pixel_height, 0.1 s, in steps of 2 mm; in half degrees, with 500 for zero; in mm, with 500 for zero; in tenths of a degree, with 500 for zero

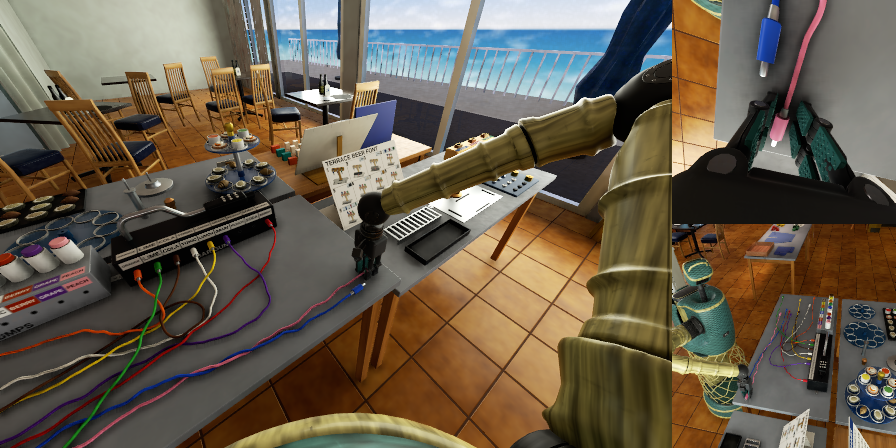R 97 589 517, 0 100 1, -61 -1 80, 28. Base. Camera 1427, 0 62 78, 100 0 0

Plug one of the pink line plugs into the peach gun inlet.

R366268418500500500472 B500500500
